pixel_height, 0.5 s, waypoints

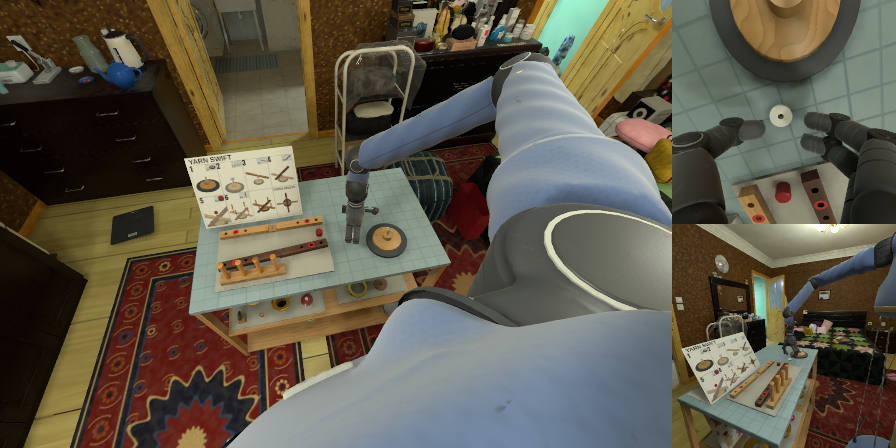R 72 898 638, 1 100 -1, -16 -1 -99, 43, tips 0 -33 159, 15 32 160, -15 32 161. Base. Head -34 52. Camera 940, 0 80 60, 100 0 0

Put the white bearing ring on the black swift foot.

R353236000500500500501t500499501i500500500m500500500 B500500500
